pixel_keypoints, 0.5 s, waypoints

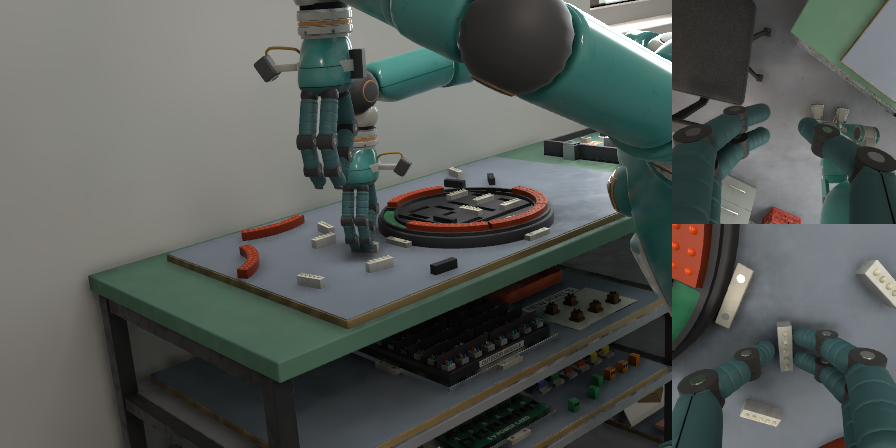R 46 24 1466, 7 98 21, -33 22 -92, 15, tips 0 -17 145, 12 15 147, -12 16 147. L -1 -59 1025, 7 97 23, 35 -24 91, 24, tips 0 21 145, 12 -20 146, -12 -20 146. Base. Camera 463, -9 -96 -27

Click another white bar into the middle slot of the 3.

R523410500530519495525523505t500511497i500490498m500491498 L491257500504415498492424502t500500500i500500500m500500500 B500500500
